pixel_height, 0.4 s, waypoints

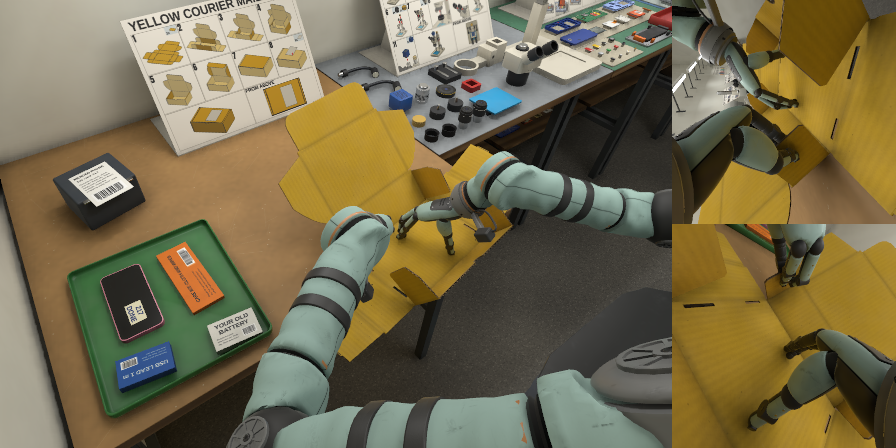R 171 632 562, -1 100 -1, -90 0 44, 81, tips 13 -11 103, 18 89 104, 8 84 106. L 44 584 531, -37 78 50, -80 0 -60, 0, tips 14 -33 103, 18 -42 105, 6 -42 104. Base. Camera 647, 0 72 69, 100 0 0

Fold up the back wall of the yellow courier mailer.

R431227052496504498499t500502501i500498501m495504501 L364244052509500506500t505465477i497528483m498510494 B500500500
